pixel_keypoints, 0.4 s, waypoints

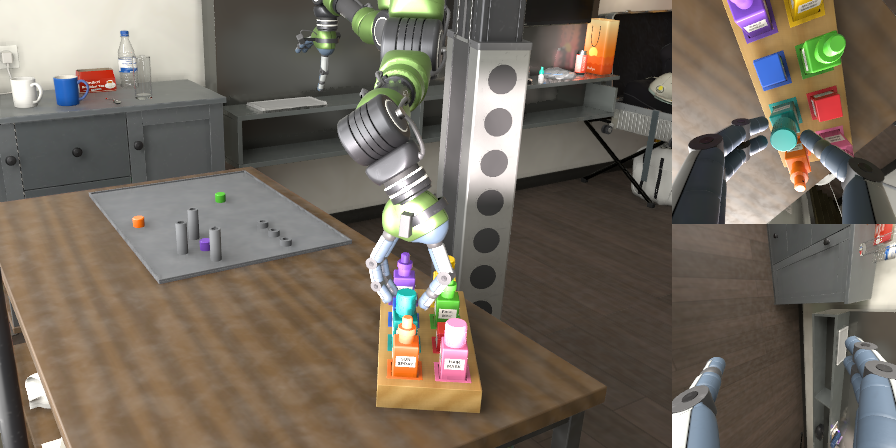R -72 -461 2154, -34 52 78, -39 -84 39, 126, tips 0 -75 146, 12 74 147, -12 74 147. L 100 98 1027, -6 92 38, 89 22 -39, 35, tips 0 27 145, 12 -25 147, -12 -25 146. Base. Camera 574, 2 -93 -36

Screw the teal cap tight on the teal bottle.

R488222500 L577481504587596524553607475t500501500i500500500m500500500 B500500500
